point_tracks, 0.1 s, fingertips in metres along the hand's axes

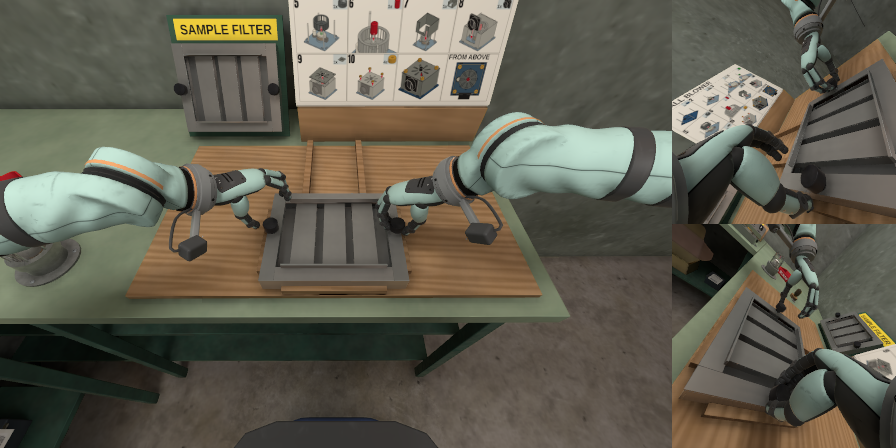R 103 4 457, -1 60 80, -88 -38 28, 17, tips 13 25 105, 18 54 105, 4 55 105. L -111 -26 457, 22 41 88, -68 71 -16, 56, tips 13 -5 105, 18 -74 105, 3 -74 105. Base. Head 0 40. Camera 424, 0 -61 -79
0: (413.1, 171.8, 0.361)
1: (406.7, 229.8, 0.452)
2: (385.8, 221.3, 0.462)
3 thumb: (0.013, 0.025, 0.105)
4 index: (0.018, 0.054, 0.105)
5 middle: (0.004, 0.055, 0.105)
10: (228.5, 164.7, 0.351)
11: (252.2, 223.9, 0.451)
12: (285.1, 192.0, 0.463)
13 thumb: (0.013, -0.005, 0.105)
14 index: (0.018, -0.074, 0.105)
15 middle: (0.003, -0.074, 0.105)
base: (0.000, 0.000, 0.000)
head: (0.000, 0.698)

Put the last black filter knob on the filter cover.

0: (412.3, 172.5, 0.362)
1: (400.8, 229.6, 0.454)
2: (389.7, 222.3, 0.462)
3 thumb: (0.013, 0.040, 0.100)
4 index: (0.017, 0.045, 0.103)
5 middle: (0.004, 0.048, 0.103)
10: (228.7, 164.5, 0.351)
11: (252.3, 223.8, 0.451)
12: (285.2, 191.8, 0.464)
14 index: (0.018, -0.073, 0.105)
15 middle: (0.003, -0.073, 0.105)
